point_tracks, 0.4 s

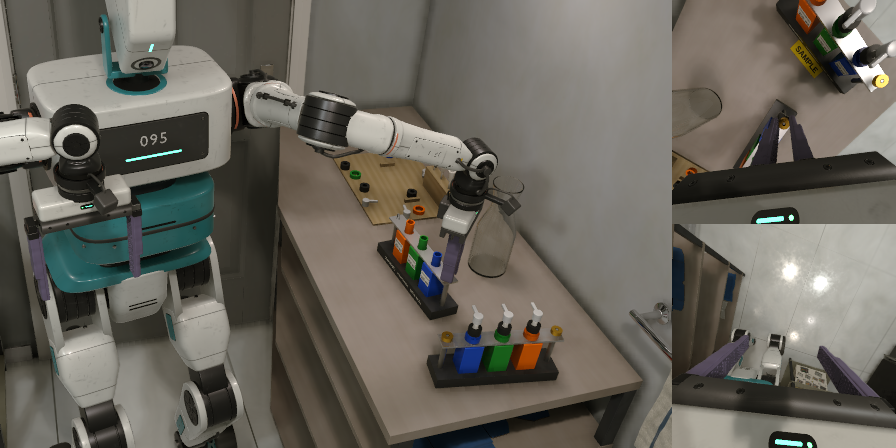R -378 84 1242, -10 80 59, -87 22 -45, 128. L 223 93 1581, -10 81 58, -40 50 -76, 19. Base. Camera 1088, 10 -81 -58
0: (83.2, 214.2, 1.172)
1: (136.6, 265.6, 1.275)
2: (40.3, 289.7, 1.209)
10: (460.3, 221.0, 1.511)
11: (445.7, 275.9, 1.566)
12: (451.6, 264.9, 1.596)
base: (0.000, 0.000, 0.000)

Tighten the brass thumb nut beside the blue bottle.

0: (83.3, 214.1, 1.171)
1: (136.7, 265.6, 1.275)
2: (40.4, 289.7, 1.208)
10: (460.3, 221.0, 1.511)
11: (441.8, 271.0, 1.577)
12: (455.6, 269.7, 1.585)
